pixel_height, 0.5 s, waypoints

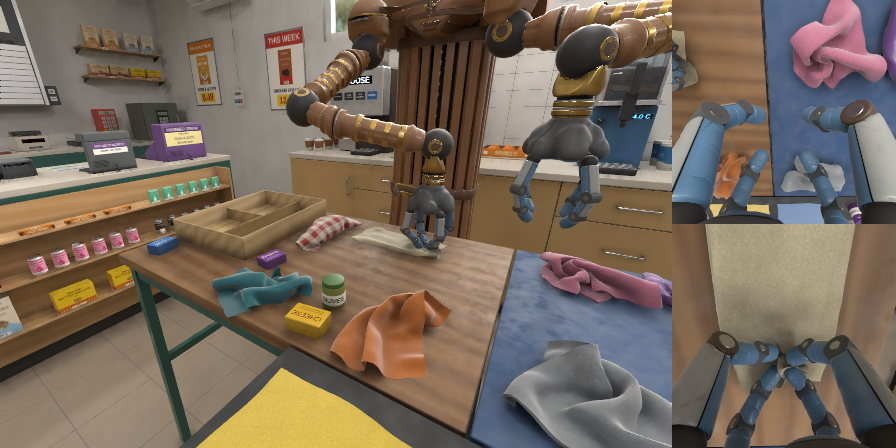R 259 375 806, 0 100 0, 99 0 16, 18, tips 0 -24 173, 18 0 170, 0 14 170, -17 0 170. L 422 202 580, 0 100 0, 98 0 19, 70, tips 0 45 179, 45 0 179, 0 -45 179, -44 0 179. Base. Camera 391, -1 36 93, 100 2 0

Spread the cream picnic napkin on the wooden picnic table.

R426243016500500500542t500484506i522500509m500526509r476500509 L546211189500500500499t500500500i500500500m500500500r500500500 B500500500
